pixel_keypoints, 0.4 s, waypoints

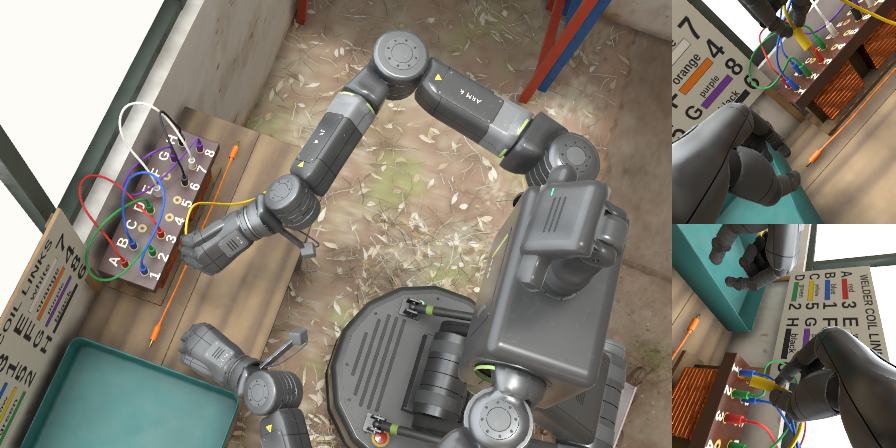R -251 44 1323, -71 -5 70, -49 75 -44, 0, tips 15 37 125, 16 55 126, 6 44 66, -10 42 59, -21 41 53. L -237 214 1355, -39 18 90, 70 69 17, 8, tips 15 -31 124, 16 -63 125, 7 -44 75, -10 -40 66, -21 -39 59. Base. Camera 1509, 10 -34 -94

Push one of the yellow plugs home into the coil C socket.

R392513518346496506341510508t500507498i501493498m500500500r500500500l500500500 L375638534381651536371634540t500500500i500500500m500500500r500500500l500500500 B500500500
